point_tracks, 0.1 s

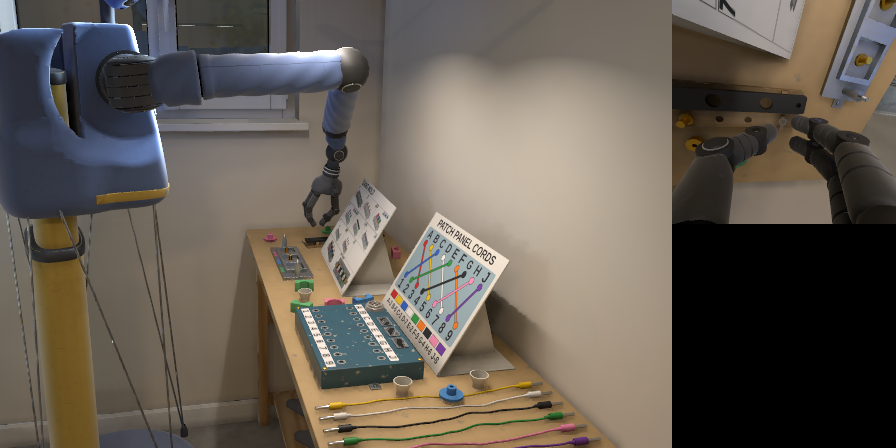R -65 -14 2307, -26 89 37, -91 -10 -40, 16, tips 0 -20 177, 15 18 178, -15 18 178. Base. Camera 1566, 2 -96 -27
0: (325.3, 188.8, 2.263)
1: (321.4, 219.5, 2.314)
2: (312.4, 218.5, 2.300)
3: (0.000, -0.020, 0.177)
4: (0.015, 0.018, 0.178)
5: (-0.015, 0.018, 0.178)
base: (0.000, 0.000, 0.000)

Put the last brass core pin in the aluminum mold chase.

0: (333.9, 185.9, 2.299)
1: (330.4, 216.1, 2.352)
2: (321.5, 215.2, 2.338)
5: (-0.015, 0.019, 0.178)
